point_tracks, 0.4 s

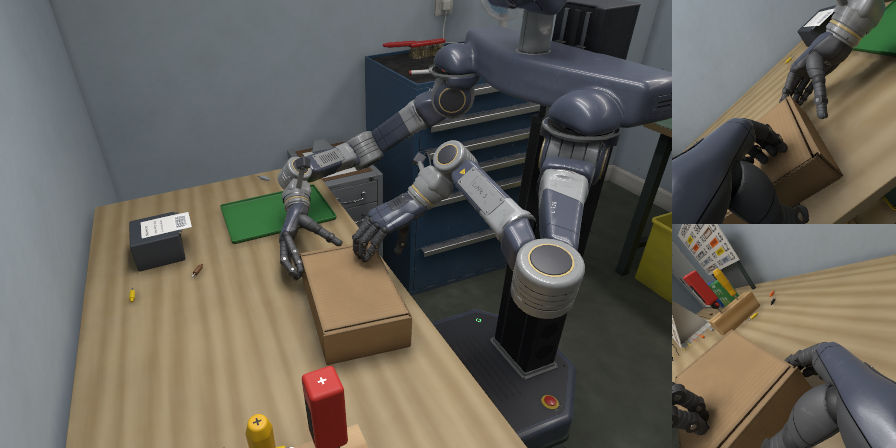R -39 68 1044, 67 69 -27, -70 48 -52, 96, tips 15 -12 123, 21 105 125, 4 107 125, -13 107 122, -28 104 102. L 93 54 1011, -12 86 50, 97 -2 25, 68, tips 15 -7 124, 21 -88 125, 4 -92 125, -13 -88 122, -28 -90 109. Base. Camera 1480, -6 -84 -54
0: (281.7, 216.7, 1.076)
1: (336.0, 241.1, 1.074)
2: (297.3, 268.7, 1.013)
3: (0.015, -0.012, 0.123)
4: (0.021, 0.105, 0.125)
5: (0.004, 0.107, 0.125)
6: (-0.013, 0.107, 0.122)
7: (-0.028, 0.104, 0.102)
10: (389.0, 198.2, 0.951)
11: (398.7, 247.8, 1.022)
12: (359.2, 249.1, 1.000)
13: (0.015, -0.007, 0.124)
14: (0.021, -0.088, 0.125)
15: (0.004, -0.092, 0.125)
16: (-0.013, -0.088, 0.122)
17: (-0.028, -0.090, 0.109)
base: (0.000, 0.000, 0.000)

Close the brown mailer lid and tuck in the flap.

0: (281.8, 216.9, 1.076)
1: (336.1, 241.2, 1.074)
2: (297.6, 268.8, 1.013)
4: (0.021, 0.105, 0.124)
5: (0.004, 0.106, 0.125)
7: (-0.028, 0.104, 0.103)
10: (385.3, 198.9, 0.950)
11: (401.1, 246.7, 1.022)
12: (358.8, 251.1, 1.003)
13: (0.015, -0.004, 0.124)
14: (0.021, -0.090, 0.125)
15: (0.004, -0.096, 0.125)
16: (-0.013, -0.090, 0.122)
17: (-0.028, -0.092, 0.108)
